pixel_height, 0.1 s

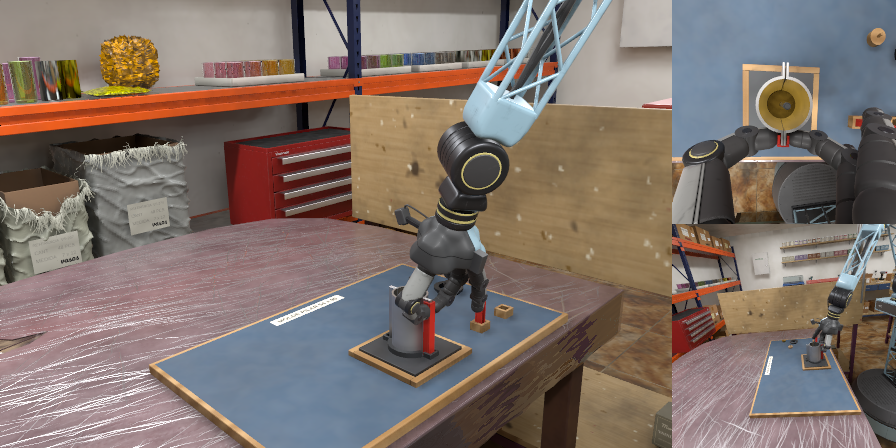R 137 415 875, -17 95 25, 74 -5 67, 9, tips 0 -19 157, 30 108 170, 0 14 160, -30 95 176. Base. Camera 523, -1 29 96, 100 3 0

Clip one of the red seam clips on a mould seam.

R428312108500500500501t500500499i500500500m500499499r500500500 B500500500
